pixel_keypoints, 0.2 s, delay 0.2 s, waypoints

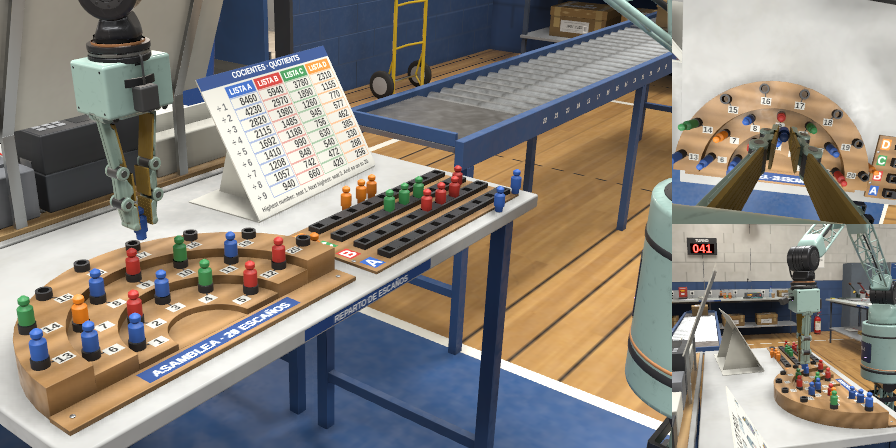R -305 -20 1318, 2 92 39, 64 -31 70, 20. Base. Camera 1487, 0 -92 -39

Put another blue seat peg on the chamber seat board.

R225396459226515462244506458 B500499500
